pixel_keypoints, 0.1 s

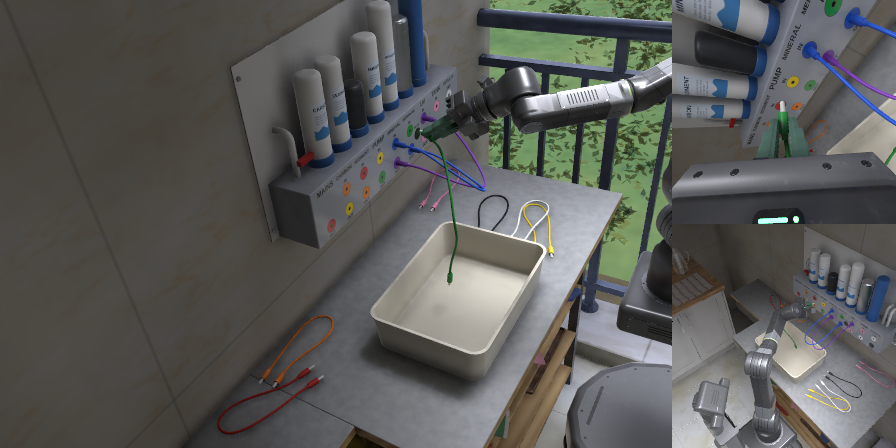R 220 -209 1490, -77 35 54, 64 48 60, 12. Base. Camera 1992, -13 -80 -58

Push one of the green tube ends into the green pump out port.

R627353511584388517588392514 B500500500
